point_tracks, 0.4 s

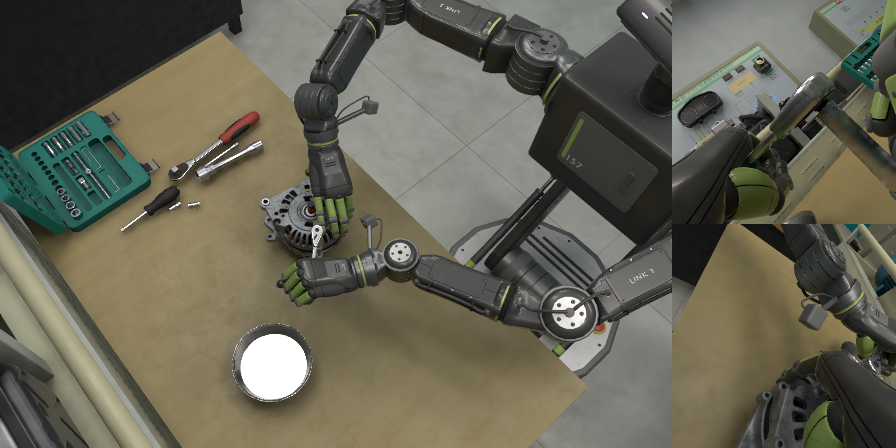R 2 -47 1304, -4 47 88, 30 85 -44, 96, tips -23 -24 106, 25 86 128, 5 119 122, -14 128 108, -38 125 83. L -94 129 1188, -69 54 48, 68 29 67, 0, tips 24 -67 106, 22 -46 62, 6 -39 64, -9 -36 60, -21 -37 62. Camera 1968, -1 -47 -88
0: (338.4, 167.6, 1.198)
1: (327.5, 176.3, 1.329)
2: (344.5, 224.0, 1.279)
3: (-0.023, -0.024, 0.106)
4: (0.025, 0.086, 0.128)
5: (0.005, 0.119, 0.122)
6: (-0.014, 0.128, 0.108)
7: (-0.038, 0.125, 0.083)
10: (329.0, 259.5, 1.131)
11: (288.2, 293.7, 1.195)
12: (280.3, 291.4, 1.182)
13: (0.024, -0.067, 0.106)
14: (0.022, -0.046, 0.062)
15: (0.006, -0.039, 0.064)
16: (-0.009, -0.036, 0.060)
17: (-0.021, -0.037, 0.062)

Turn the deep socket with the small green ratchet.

0: (336.6, 172.1, 1.205)
1: (331.4, 180.3, 1.338)
2: (341.4, 228.8, 1.284)
3: (-0.001, 0.001, 0.123)
4: (0.024, 0.083, 0.128)
5: (-0.004, 0.110, 0.124)
6: (-0.020, 0.110, 0.116)
7: (-0.039, 0.125, 0.083)
10: (326.6, 259.0, 1.136)
11: (287.6, 297.2, 1.196)
12: (279.7, 295.5, 1.182)
13: (0.026, -0.084, 0.090)
14: (0.021, -0.042, 0.063)
15: (0.005, -0.040, 0.062)
16: (-0.010, -0.041, 0.059)
17: (-0.021, -0.038, 0.053)
